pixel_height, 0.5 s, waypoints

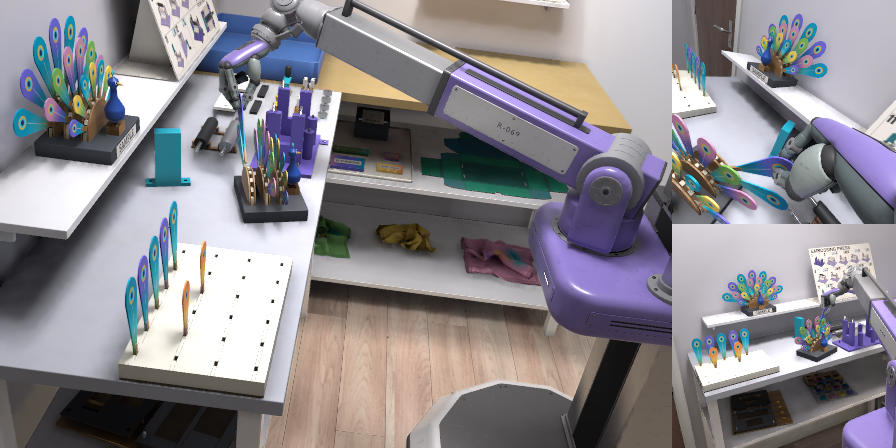R -140 564 1392, 7 94 -32, -92 -6 -39, 0, tips 15 41 122, 24 54 121, 6 52 123, -8 28 65, -17 31 57. Base. Camera 698, 5 51 86, 99 -11 0

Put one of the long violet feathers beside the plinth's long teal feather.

R240108127t502514494i499494498m499493497r500501499l501500501 B500500500
